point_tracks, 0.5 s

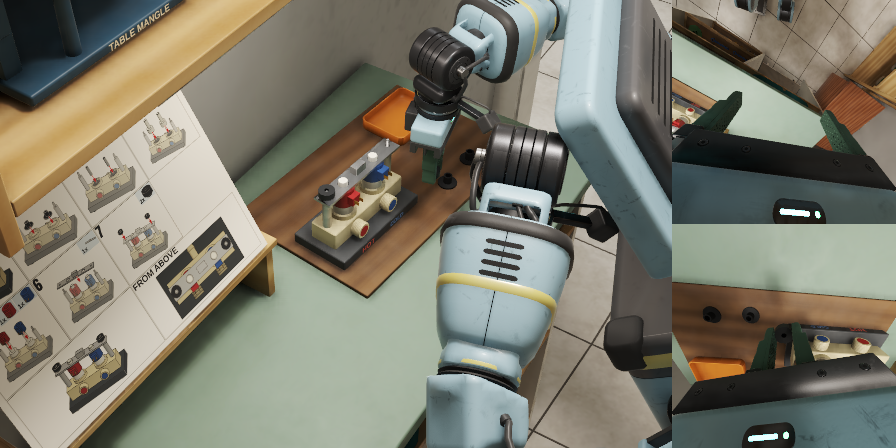R 150 -85 1522, 1 70 71, -36 66 -65, 22. L 175 92 1045, 1 70 71, -26 69 -68, 110. Base. Camera 1110, -1 -70 -71
0: (436.6, 107.4, 1.437)
1: (435.4, 159.7, 1.536)
2: (427.2, 176.9, 1.508)
10: (512.4, 231.1, 0.960)
11: (489.3, 357.1, 1.001)
12: (507.3, 265.8, 1.090)
base: (0.000, 0.000, 0.000)

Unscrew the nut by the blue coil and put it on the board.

0: (438.1, 135.4, 1.473)
1: (439.8, 186.8, 1.569)
2: (426.1, 199.9, 1.548)
10: (512.4, 230.9, 0.960)
11: (489.2, 356.9, 1.001)
12: (507.3, 265.7, 1.090)
